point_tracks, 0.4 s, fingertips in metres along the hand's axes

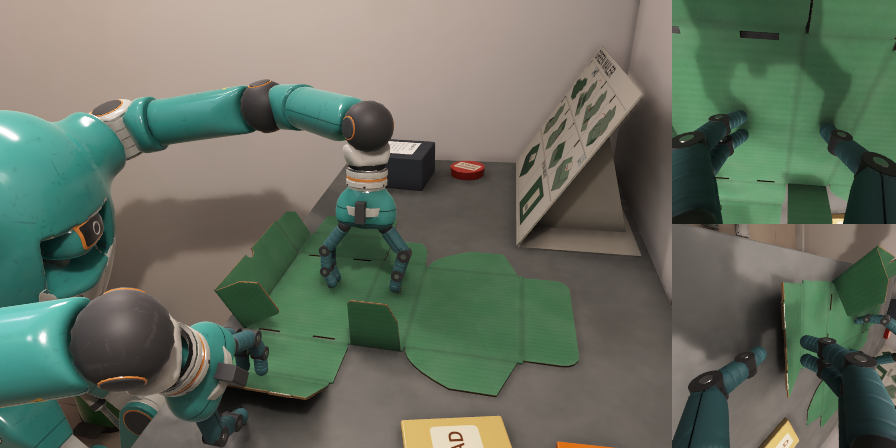R -102 185 605, 23 43 87, 18 -90 39, 37, tips 0 -28 146, 12 26 147, -12 26 147. L 44 85 838, -1 95 31, 96 9 -27, 80, tips 0 49 145, 12 -48 147, -12 -48 147. Base. Camera 1321, -7 -89 -44
0: (193.9, 367.5, 0.500)
1: (236.9, 414.9, 0.594)
2: (249.6, 362.6, 0.616)
3 thumb: (0.000, -0.028, 0.146)
4 index: (0.012, 0.026, 0.147)
5 middle: (-0.012, 0.026, 0.147)
10: (365.2, 203.2, 0.801)
11: (395.2, 282.0, 0.824)
12: (332.2, 274.2, 0.851)
13 thumb: (0.000, 0.049, 0.145)
14 index: (0.012, -0.048, 0.147)
15 middle: (-0.012, -0.048, 0.147)
base: (0.000, 0.000, 0.000)

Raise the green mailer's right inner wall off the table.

0: (217.1, 348.3, 0.537)
1: (254.1, 395.6, 0.630)
2: (265.3, 347.6, 0.652)
4 index: (0.012, 0.025, 0.147)
10: (366.6, 213.3, 0.808)
11: (394.5, 291.5, 0.832)
12: (332.8, 282.4, 0.858)
13 thumb: (0.000, 0.048, 0.146)
14 index: (0.012, -0.047, 0.148)
